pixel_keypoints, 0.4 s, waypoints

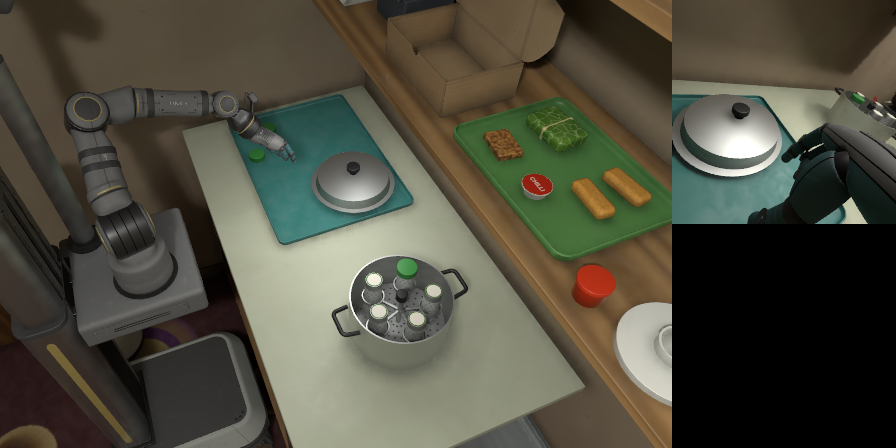R -143 -185 1489, 21 40 89, 83 42 -38, 40, tips 13 3 104, 13 75 106, 5 37 62. Base. Camera 1952, -1 -65 -76

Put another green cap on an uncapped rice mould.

R405347588408375583428386584t500500500i500500500m500500499 B500500500
